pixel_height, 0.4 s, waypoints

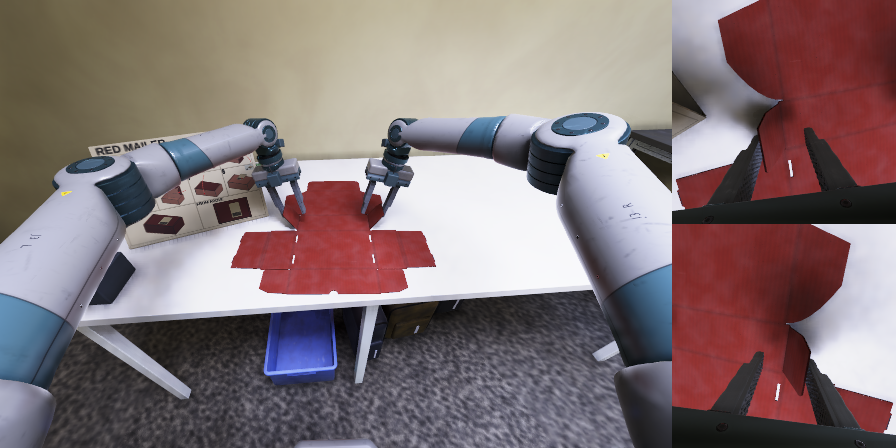R 122 486 625, -22 98 0, 98 22 1, 55. L -139 486 624, 22 98 0, 98 -22 1, 55. Base. Head -1 41. Camera 544, 0 66 75, 100 0 0

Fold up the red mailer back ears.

R354210056500500500499 L310210057500500500499 B500500500
